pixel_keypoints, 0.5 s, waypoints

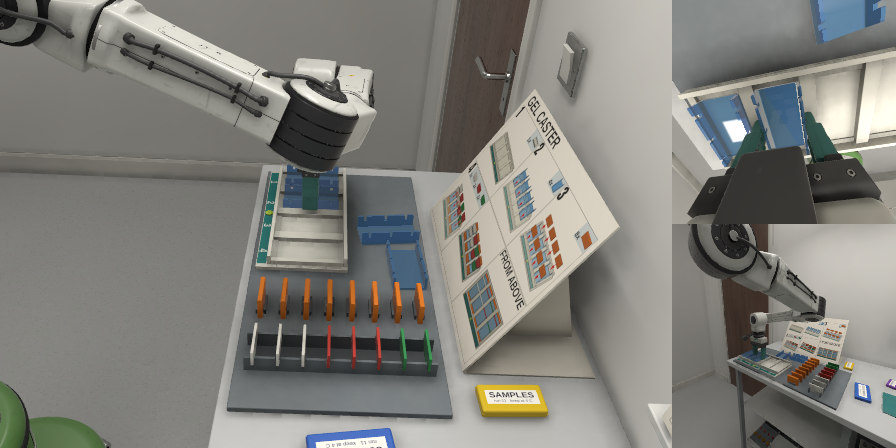R -48 -57 1250, -5 82 57, -1 57 -82, 56. Base. Camera 707, 5 -82 -57

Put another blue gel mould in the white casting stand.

R476370500475436505473474495 B500500500
